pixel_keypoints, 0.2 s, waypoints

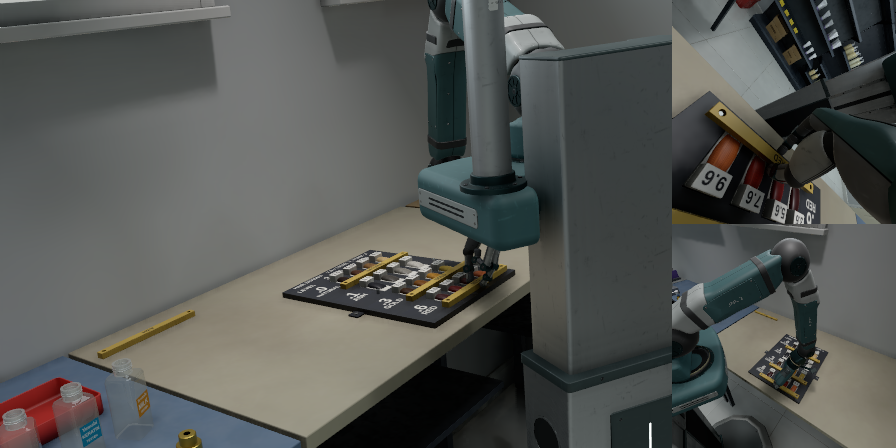R 283 109 1579, -14 99 9, 62 16 -77, 9, tips 16 29 124, 15 62 125, 7 44 64. Base. Camera 582, -11 -96 -26

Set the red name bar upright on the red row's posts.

R649492500633578501646583498t500499500i500502500m500499504 B500500500
